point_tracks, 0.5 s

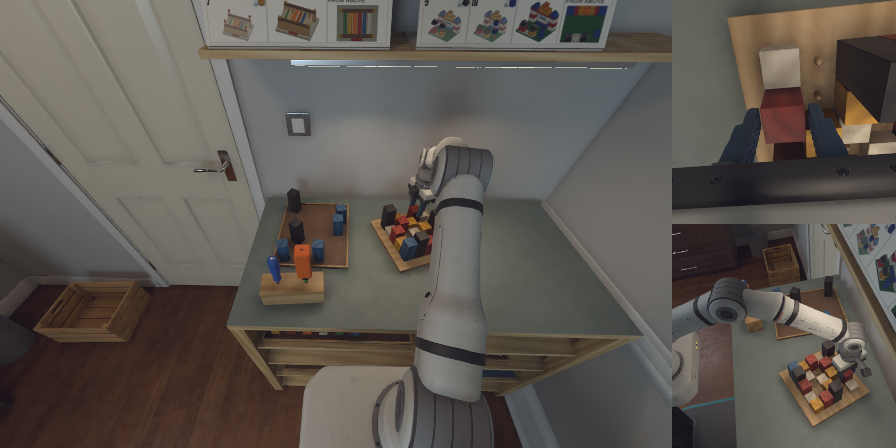R 310 -57 990, -2 69 72, 32 69 -65, 44. Base. Camera 755, 0 -69 -72
0: (423.0, 183.5, 0.904)
1: (410.6, 203.1, 1.011)
2: (419.1, 213.8, 0.970)
base: (0.000, 0.000, 0.000)

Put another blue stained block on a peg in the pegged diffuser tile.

0: (423.8, 179.3, 0.890)
1: (411.0, 199.5, 0.999)
2: (420.2, 210.6, 0.955)
